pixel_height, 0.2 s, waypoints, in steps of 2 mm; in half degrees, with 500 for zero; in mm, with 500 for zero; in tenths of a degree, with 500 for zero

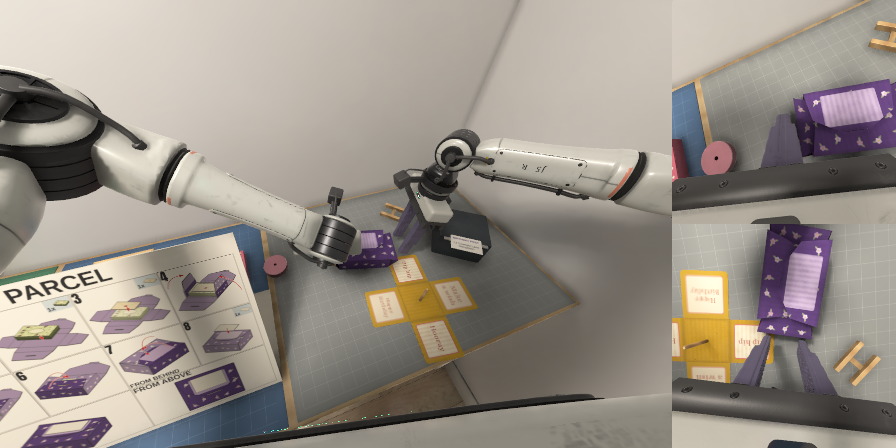R 170 463 357, -17 99 -2, -6 1 100, 44. L -31 473 349, -9 82 56, 100 7 6, 0. Base. Camera 1363, 0 75 67, 100 0 0

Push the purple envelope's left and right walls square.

R399246436502500482500 L325247437500500499500
